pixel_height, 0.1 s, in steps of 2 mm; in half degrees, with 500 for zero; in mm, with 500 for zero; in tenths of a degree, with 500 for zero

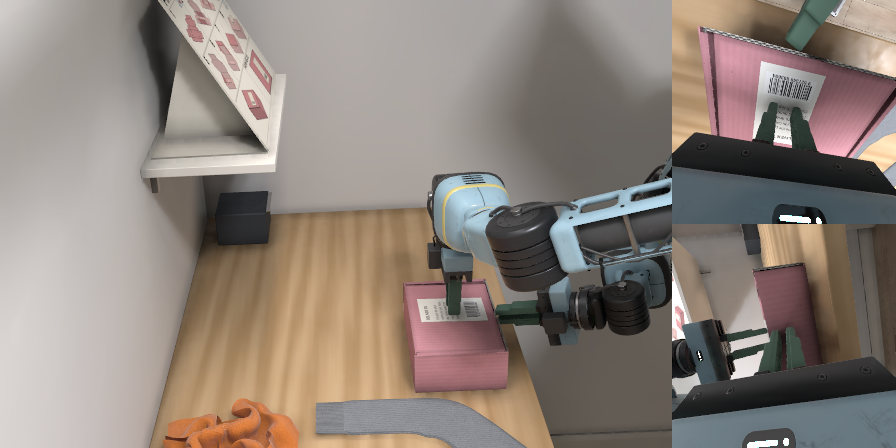R 255 880 1412, -90 24 36, 26 97 0, 8. L 165 851 1407, -1 100 0, 1 0 -100, 20. Base. Camera 1716, -2 44 90, 100 5 0

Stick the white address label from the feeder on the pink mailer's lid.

R502313418500500500501 L467303431500500498501 B500500500
